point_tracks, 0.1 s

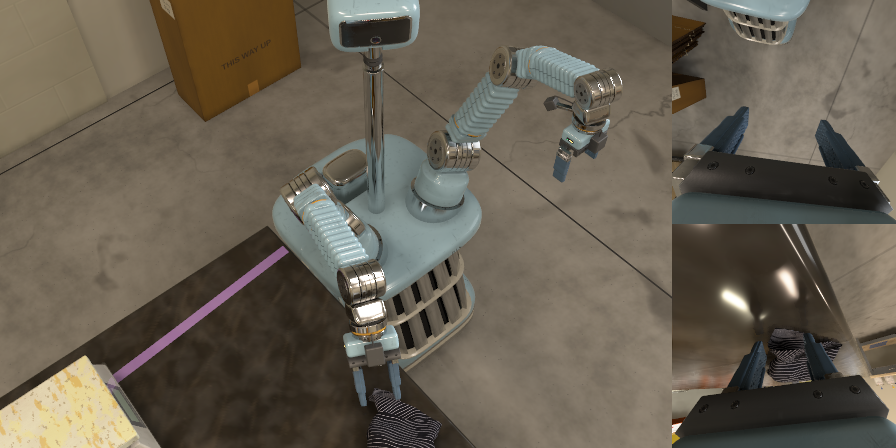R 81 316 1417, 16 95 26, 98 -18 6, 53. L 531 -135 1689, 6 59 80, 78 -52 33, 94. Camera 2250, -6 -59 -80
0: (368.9, 333.8, 1.386)
1: (359.0, 396.6, 1.415)
2: (397.6, 389.0, 1.419)
10: (586.0, 124.2, 1.592)
11: (592.0, 149.3, 1.707)
12: (557.1, 175.0, 1.670)

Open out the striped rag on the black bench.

0: (369.0, 334.6, 1.388)
1: (359.1, 397.3, 1.417)
2: (397.7, 389.7, 1.421)
10: (586.0, 124.2, 1.592)
11: (592.1, 149.3, 1.708)
12: (557.2, 175.0, 1.670)
